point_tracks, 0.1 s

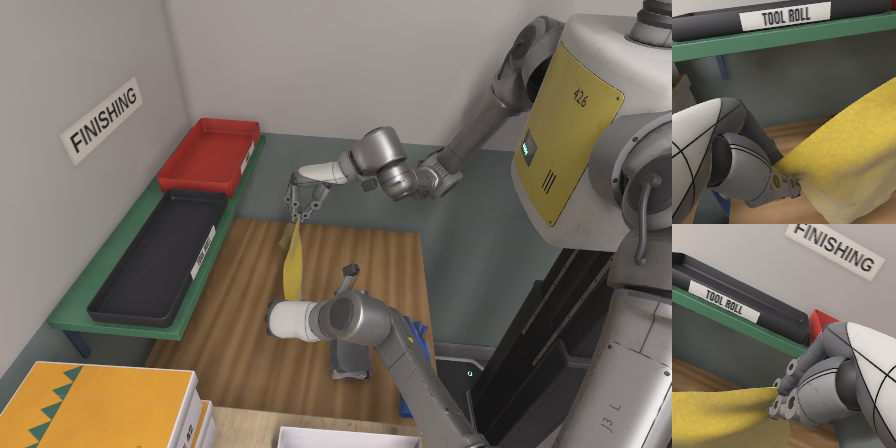R -82 -16 840, -35 79 50, -93 -36 -9, 0, tips 18 45 135, 25 56 136, 6 50 133, -11 51 131. L -95 192 786, -11 33 94, 99 6 9, 0, tips 17 -43 136, 18 -57 136, 7 -48 68, -11 -46 60. Base. Camera 885, 4 -75 -66
0: (315.1, 168.3, 0.780)
1: (301.6, 217.1, 0.841)
2: (293.0, 213.9, 0.839)
3: (0.018, 0.045, 0.135)
4: (0.025, 0.056, 0.136)
5: (0.006, 0.050, 0.133)
6: (-0.011, 0.051, 0.131)
10: (288.0, 309.9, 0.673)
11: (293.4, 317.0, 0.786)
12: (283.5, 316.6, 0.785)
13: (0.017, -0.043, 0.136)
14: (0.018, -0.057, 0.136)
15: (0.007, -0.048, 0.068)
16: (-0.011, -0.046, 0.060)
base: (0.000, 0.000, 0.000)

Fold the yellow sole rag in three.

0: (315.5, 169.5, 0.793)
1: (302.9, 217.3, 0.856)
2: (294.5, 214.1, 0.855)
3: (0.020, 0.066, 0.128)
4: (0.022, 0.043, 0.131)
5: (0.006, 0.049, 0.133)
10: (289.4, 302.1, 0.668)
11: (292.8, 313.9, 0.779)
12: (282.8, 313.6, 0.777)
13: (0.020, -0.064, 0.128)
14: (0.021, -0.037, 0.128)
